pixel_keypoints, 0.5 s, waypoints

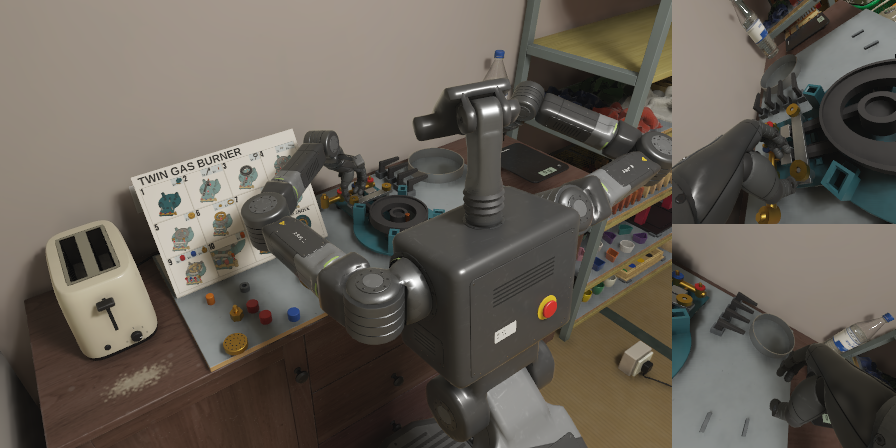R 411 -187 1382, 5 81 59, -30 -55 78, 33, tips 15 23 124, 24 71 126, 7 71 125, -10 40 66, -21 40 59. L 49 -85 1422, 5 81 58, -62 48 -62, 32, tips 13 -22 124, 23 -69 125, 6 -70 125, -10 -43 56, -22 -42 51. Base. Camera 847, -5 -81 -59

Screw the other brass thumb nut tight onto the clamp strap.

R655336500653403502644392498t499500500m500500500r500500500l499500499 L521393505518455507526446502t510488498i500500500m500500500r500501500l501501501 B500500499
